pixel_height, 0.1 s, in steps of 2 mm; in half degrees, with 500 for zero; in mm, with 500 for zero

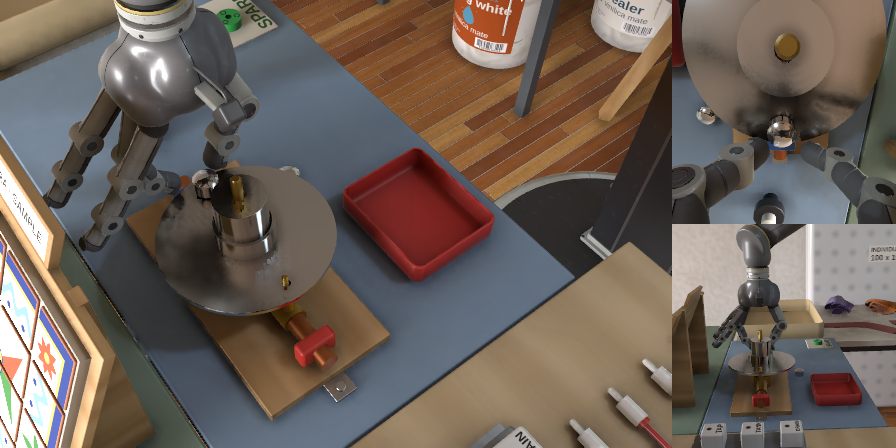R -141 570 493, 0 100 0, -80 0 -60, 28, tips 0 -26 175, 30 118 162, 0 25 178, -30 124 157. Camera 1515, 0 80 59, 100 0 0

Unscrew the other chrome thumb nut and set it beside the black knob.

R194161472500500500502t500498501i500505495m500499500r500500501
